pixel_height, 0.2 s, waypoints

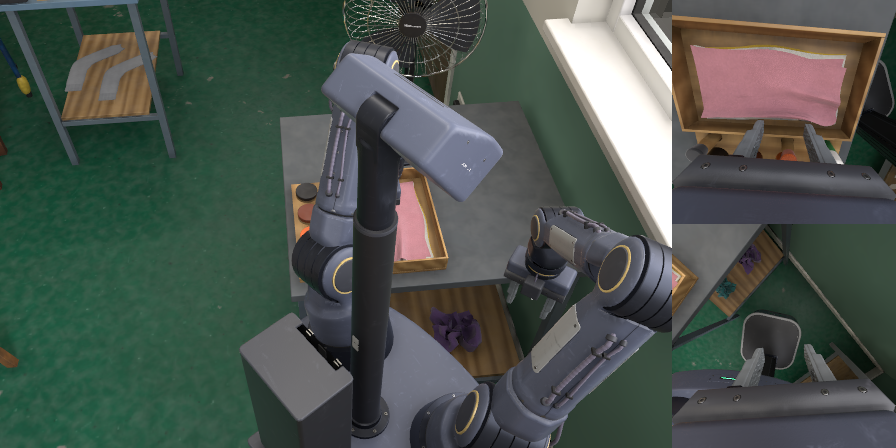R 353 1035 687, 0 100 1, 84 1 -54, 55. L 104 1148 1029, 0 100 0, 9 0 -100, 55. Base. Camera 1238, -1 76 65, 100 1 0

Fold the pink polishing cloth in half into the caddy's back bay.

R528303203499500500500 L383209088500499500500 B500500500
